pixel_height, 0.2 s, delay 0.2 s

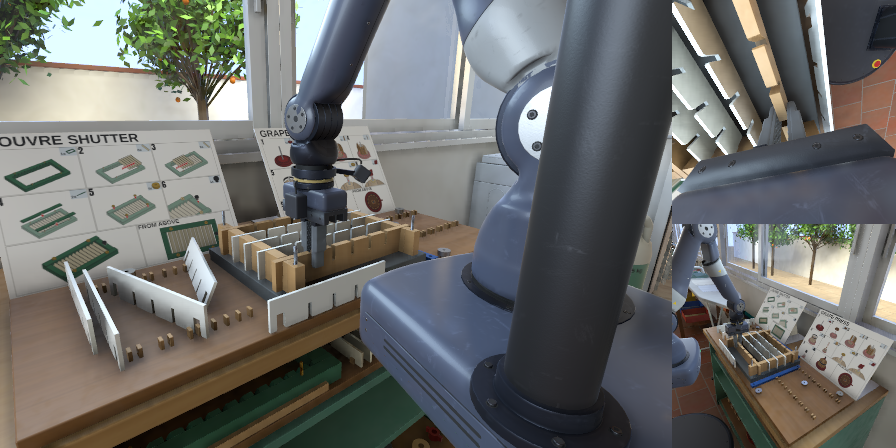R -33 237 581, 0 100 0, 65 0 -76, 12. Base. Camera 317, 0 29 96, 100 -2 0

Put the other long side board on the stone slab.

R313257080500500500510 B500500500
